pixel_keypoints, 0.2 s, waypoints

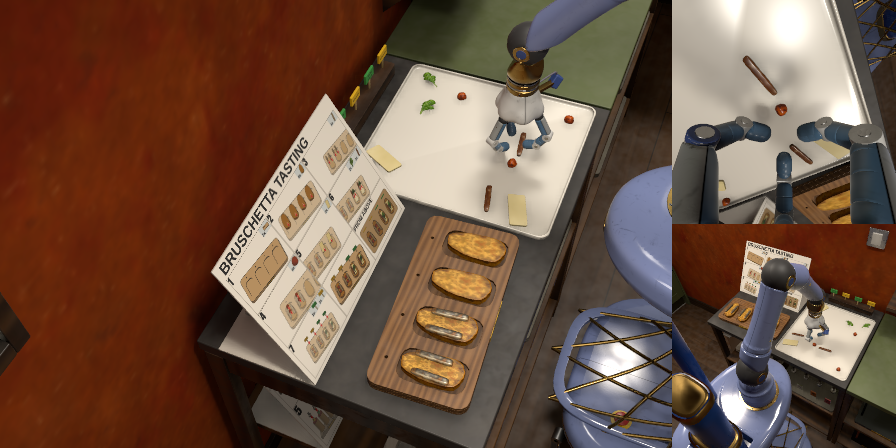R 352 -159 1669, 6 62 78, 8 78 -63, 32, tips 0 -24 133, 21 12 133, -21 12 133. Base. Camera 1309, -7 -62 -78

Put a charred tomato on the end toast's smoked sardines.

R682310502673361503679392501t500501500i500500500m500500499 B500500500
